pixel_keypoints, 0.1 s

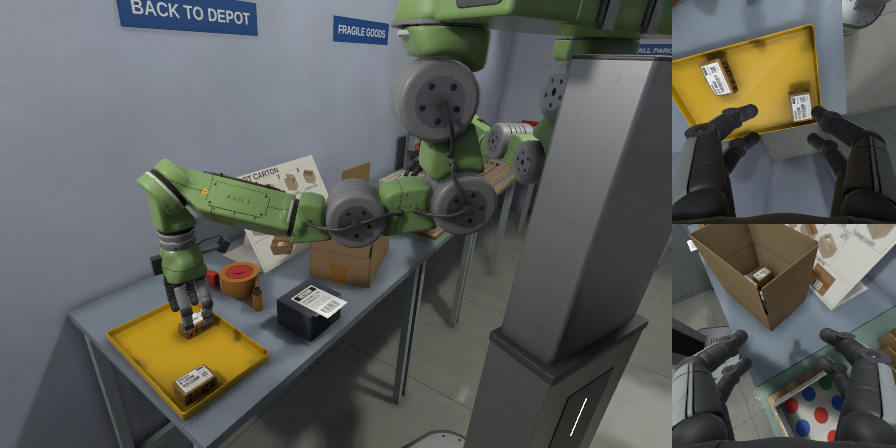R 285 -153 1294, -66 75 2, -41 -39 82, 80, tips 19 -48 147, 18 48 147, -18 48 147, -18 -48 146. L -278 169 714, -2 91 42, 60 35 -72, 59, tips 18 38 146, 18 -37 147, -18 -38 146, -18 37 147. Base. Camera 614, 3 -91 -41

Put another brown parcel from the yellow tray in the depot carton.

R603394500588438504573428497t499500500i500500500m500500500r500500501 L344596471365695474344660470t500500500i500500500m500499500r500501500 B500500500
